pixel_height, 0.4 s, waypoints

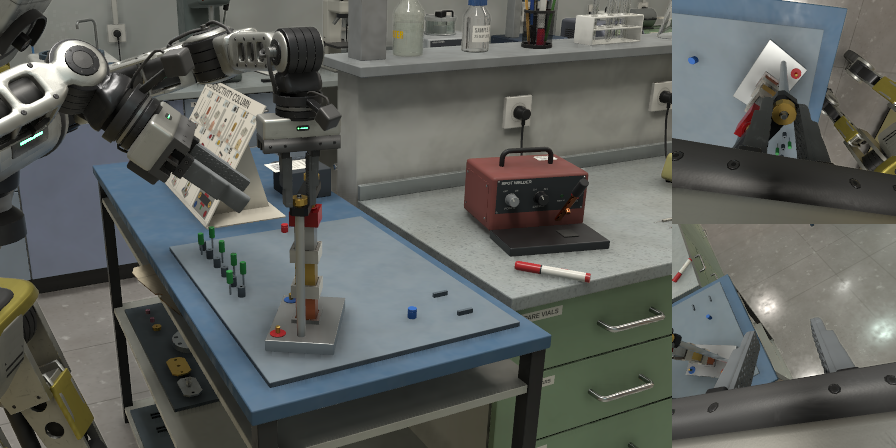R -110 263 826, 78 62 8, 11 0 -99, 55. L -53 350 1068, 0 100 -1, -95 0 -31, 24. Base. Camera 607, 0 34 94, 100 0 0

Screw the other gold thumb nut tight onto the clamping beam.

R236190343 L298196257500502500511 B500500500
